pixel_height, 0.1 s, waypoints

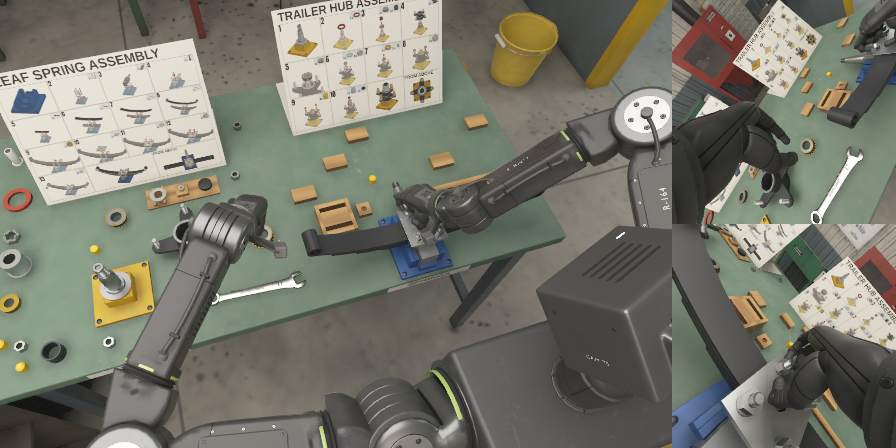R 182 895 515, -5 100 6, -61 -8 79, 13, tips 14 20 91, 15 56 91, 5 36 62, -8 34 55, -18 33 50. L -112 755 399, 0 100 1, -13 0 -99, 6, tips 12 -26 104, 13 -52 105, 5 -36 63, -8 -34 56, -18 -33 50. Base. Camera 988, 3 88 48, 100 -3 0

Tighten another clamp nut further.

R405215094500483500499t500500500i500499499m500500501r500500499l501500499 L257231233500501500499t500500500i500499500m500500499r500500499l500500500 B500500500
